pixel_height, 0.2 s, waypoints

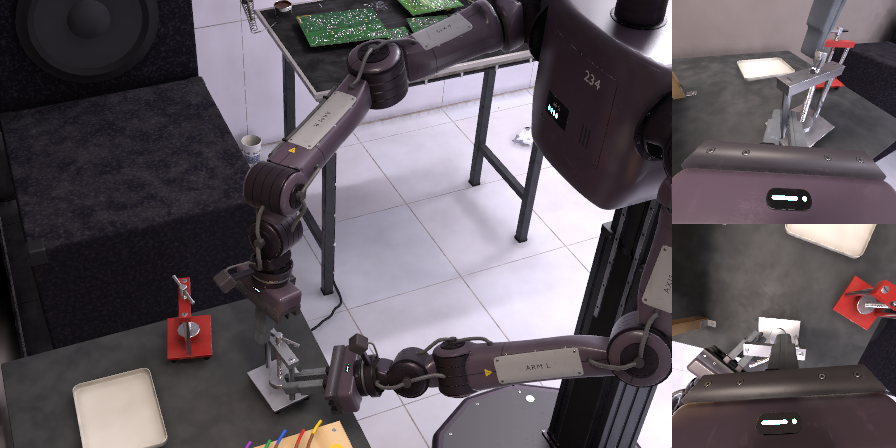R -104 1128 1040, -12 99 -12, -67 0 74, 0. L -55 1209 1005, -94 31 13, 14 0 99, 10. Camera 1269, 1 65 76, 100 -2 0

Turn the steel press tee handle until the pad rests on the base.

R271324139 L291382059500500500491
